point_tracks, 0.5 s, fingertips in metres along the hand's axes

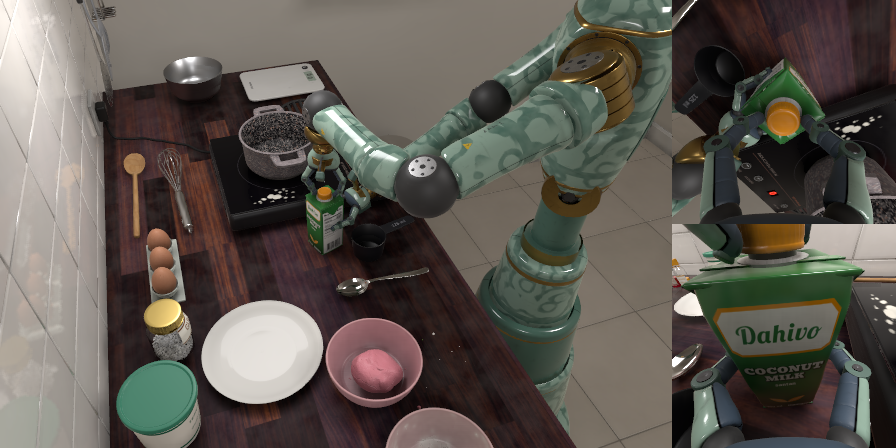R -19 -12 1053, -81 53 -24, -55 -57 61, 48, tips 0 -31 96, 0 28 97. L -22 -60 1005, 0 73 68, -99 -10 11, 28, tips 0 19 96, 0 -20 97. Camera 773, 0 -73 -68
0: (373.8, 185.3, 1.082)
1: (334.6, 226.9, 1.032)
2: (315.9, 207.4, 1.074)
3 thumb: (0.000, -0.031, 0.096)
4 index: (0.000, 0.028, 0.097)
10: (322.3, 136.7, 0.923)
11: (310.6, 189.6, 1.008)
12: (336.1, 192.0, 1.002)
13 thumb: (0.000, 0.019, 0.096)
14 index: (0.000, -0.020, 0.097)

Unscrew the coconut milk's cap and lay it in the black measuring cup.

0: (373.9, 186.1, 1.084)
1: (332.7, 225.7, 1.040)
2: (318.1, 210.4, 1.072)
3 thumb: (0.000, -0.008, 0.091)
4 index: (0.000, -0.006, 0.085)
10: (322.3, 135.9, 0.925)
11: (311.2, 185.5, 1.017)
12: (336.2, 194.5, 0.997)
13 thumb: (0.000, 0.022, 0.097)
14 index: (0.000, -0.022, 0.097)
